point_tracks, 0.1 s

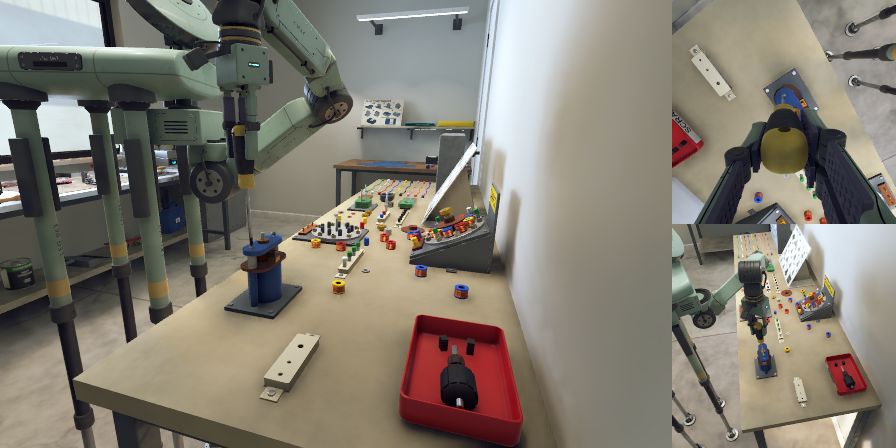R -148 -126 601, -1 97 26, -62 -21 75, 31. Base. Camera 331, 1 -96 -26
0: (240.6, 67.2, 0.570)
1: (251.7, 146.9, 0.582)
2: (238.1, 145.3, 0.620)
base: (0.000, 0.000, 0.000)

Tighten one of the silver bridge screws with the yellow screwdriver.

0: (240.4, 67.0, 0.569)
1: (255.1, 146.5, 0.592)
2: (234.2, 145.6, 0.608)
